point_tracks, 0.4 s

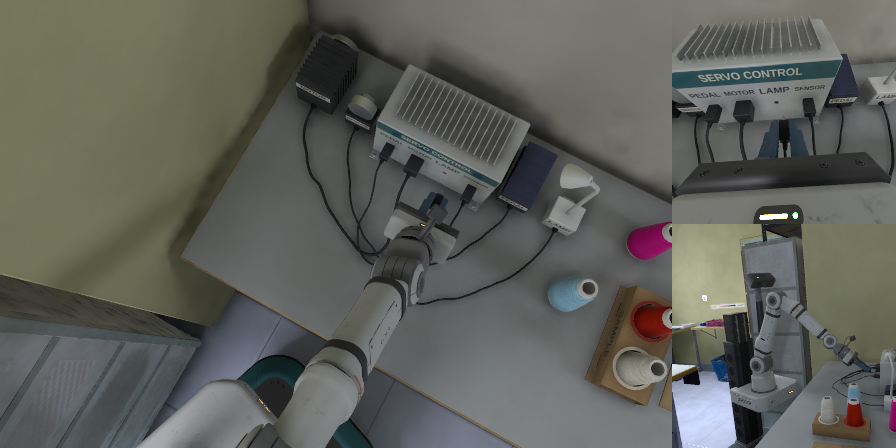R 179 -38 1067, 39 -55 74, 88 46 -12, 13. Base. Camera 1120, 0 -22 -98
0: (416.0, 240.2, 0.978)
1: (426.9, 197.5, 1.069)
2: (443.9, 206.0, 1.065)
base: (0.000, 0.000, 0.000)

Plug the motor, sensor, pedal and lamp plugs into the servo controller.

0: (412.7, 228.0, 0.991)
1: (427.6, 188.7, 1.081)
2: (437.6, 193.8, 1.079)
